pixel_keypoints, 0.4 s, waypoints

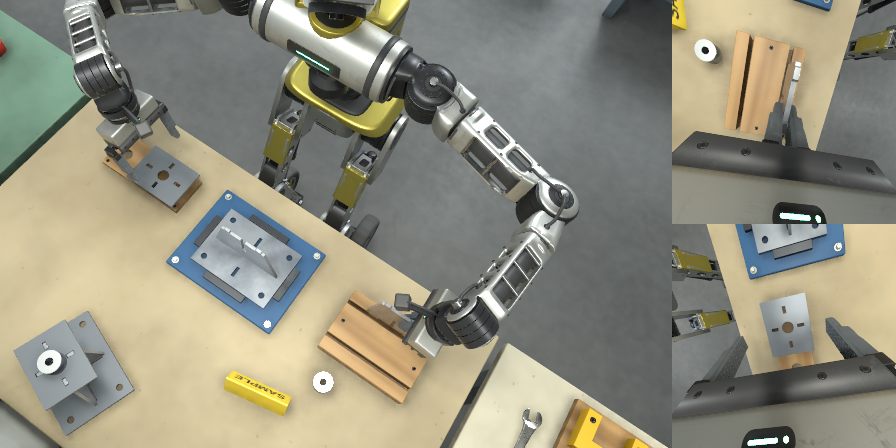R -366 -143 1082, 17 51 84, -55 76 -35, 110. L 132 184 1000, -35 17 92, 55 -76 35, 6. Base. Camera 1981, 9 -37 -93

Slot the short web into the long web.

R289332500 L567573443533586442532602443 B500500500
